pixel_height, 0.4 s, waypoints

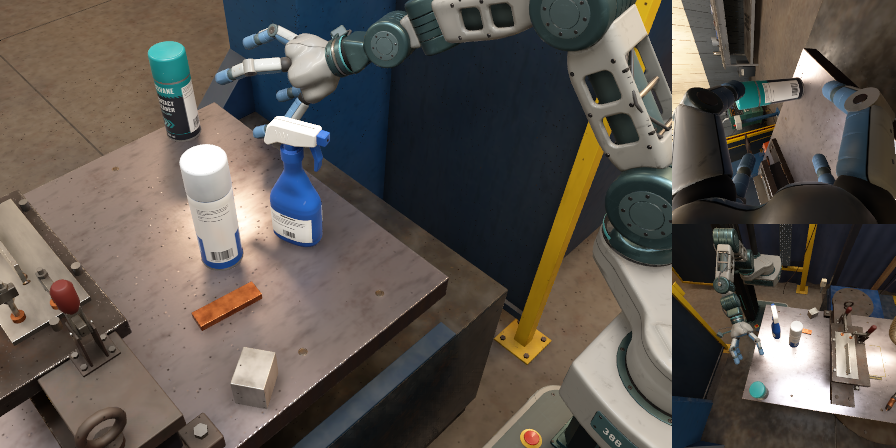R -137 617 918, -84 48 26, 12 62 -78, 135, tips 0 -77 158, 77 0 158, 0 77 158, -77 0 158. Camera 757, 0 72 69, 100 1 0

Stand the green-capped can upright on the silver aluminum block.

R230090118506504518501t500500500i500500500m500500500r500500500
